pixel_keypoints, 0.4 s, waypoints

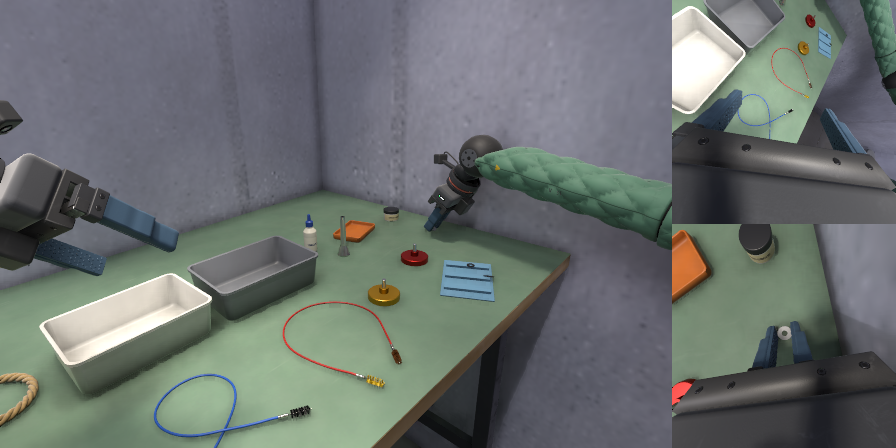R 234 0 1001, -32 67 66, 72 -28 63, 19. L -209 27 411, 54 40 74, 84 -25 -49, 110. Camera 387, -4 -93 -36

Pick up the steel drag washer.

R629379452595439461602434458 L120268391
